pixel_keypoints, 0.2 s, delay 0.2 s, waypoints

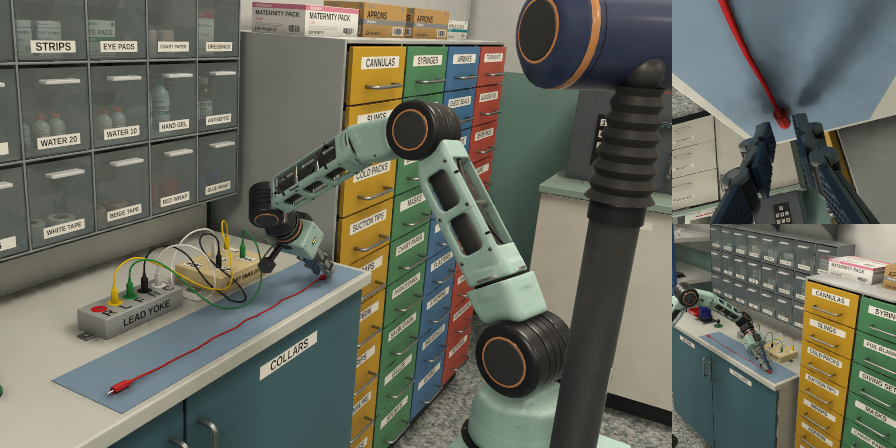R -31 95 1471, 35 47 81, -86 -20 48, 21. Base. Camera 1431, 6 -96 -29

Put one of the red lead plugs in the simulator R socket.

R464531501 B500500500
